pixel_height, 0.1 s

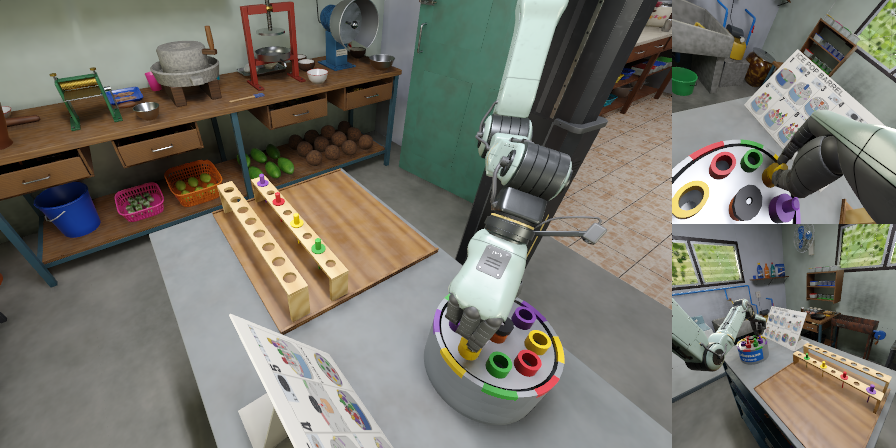R 221 482 291, 1 100 -4, -62 -2 -79, 2, tips 19 42 149, 22 71 151, 8 55 76, -13 51 68. Camera 648, 0 65 76, 100 0 0

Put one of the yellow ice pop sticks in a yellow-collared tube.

R476334165500500500503t500496500i500503500m500500500r500500500
